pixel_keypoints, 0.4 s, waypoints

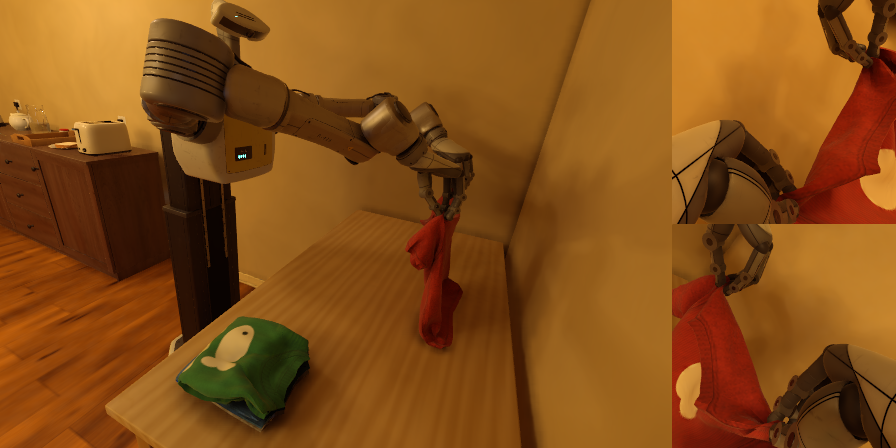R 231 -24 677, 16 95 28, 95 -22 20, 0, tips 19 49 131, 25 61 136, 6 57 134, -11 54 132. L 335 -99 876, 15 95 27, -52 -16 84, 0, tips 19 -49 131, 25 -63 135, 7 -59 134, -11 -56 131. Base. Camera 1313, 8 -92 -39

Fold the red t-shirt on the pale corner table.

R572433559568510563575507564t502521489i497481492m500494497r500501500 L592408545588467549593469550t502480490i497519492m500505498r500499500 B500500500
